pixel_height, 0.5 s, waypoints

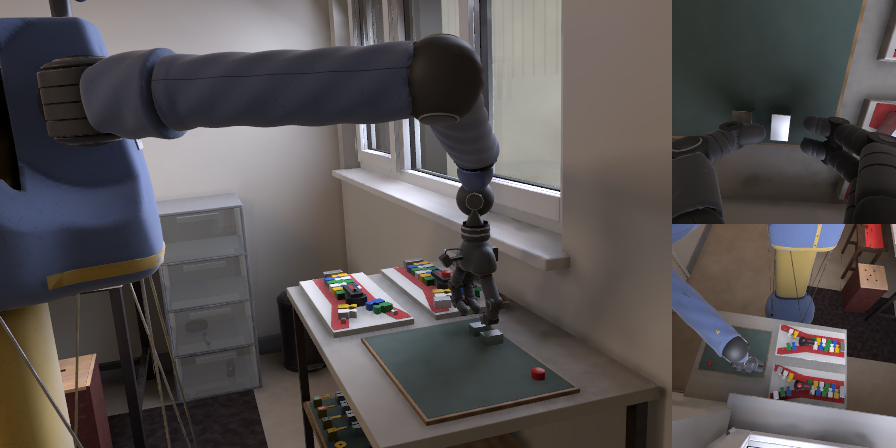R 270 491 1205, -1 100 0, -28 -1 96, 42, tips 0 -34 159, 15 31 160, -15 31 161. Camera 537, -2 21 98, 100 7 0

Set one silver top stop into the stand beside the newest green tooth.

R479316047500503500501t500500500i500500500m500500500
